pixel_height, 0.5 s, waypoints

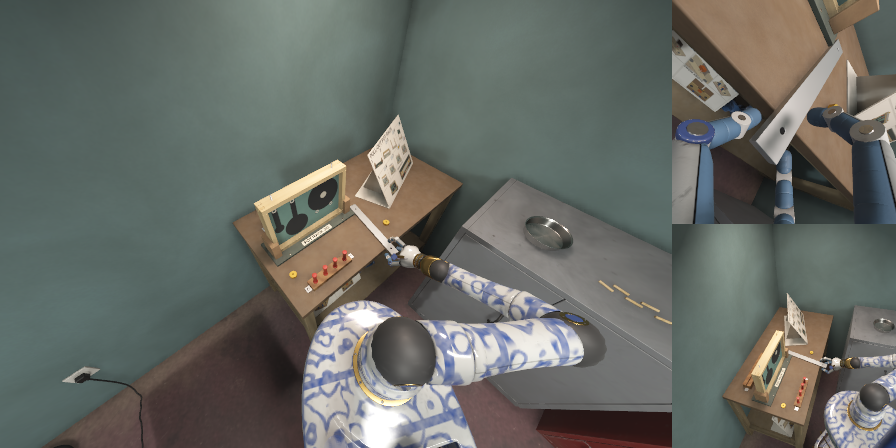R 241 816 519, -43 56 71, 60 -41 69, 54, tips 0 -35 146, 30 18 147, -30 18 147. Base. Camera 834, 0 78 63, 100 0 0

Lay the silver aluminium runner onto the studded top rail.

R393252001559499535500t500500500i500500500m501500500 B500500500
